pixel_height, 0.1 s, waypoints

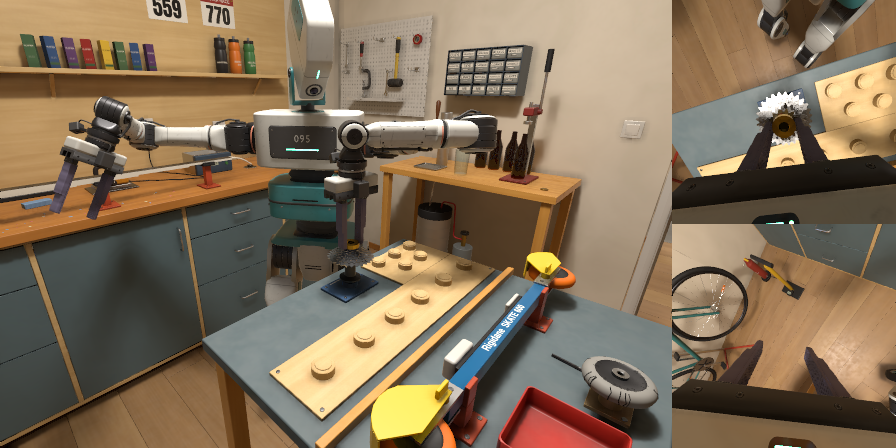R -633 279 811, -32 87 -39, 30 48 82, 77. L 37 356 806, 0 100 0, 80 0 60, 41. Base. Camera 481, 0 36 93, 100 0 0

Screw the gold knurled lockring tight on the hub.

R074210202 L350240125500577500490
